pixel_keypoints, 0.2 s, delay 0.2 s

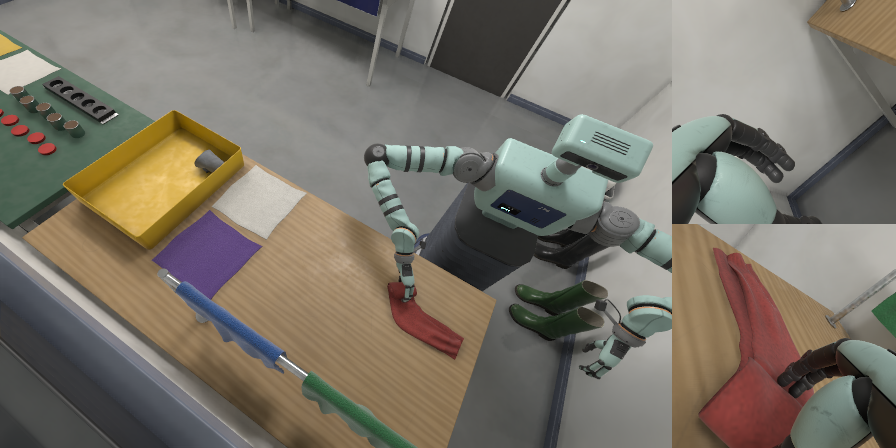R 233 227 1076, -8 67 74, 11 74 -66, 62, tips 13 2 105, 18 76 106, 3 77 105. L 695 375 863, -10 51 85, 46 -74 50, 40, tips 13 -13 104, 18 -66 105, 3 -66 105. Base. Camera 1832, 10 -52 -85

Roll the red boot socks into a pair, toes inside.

R574565508563584501568610505t500505500i499495500m500494500 L785689500747682502746717498t500501500i500500500m500500500 B500500500
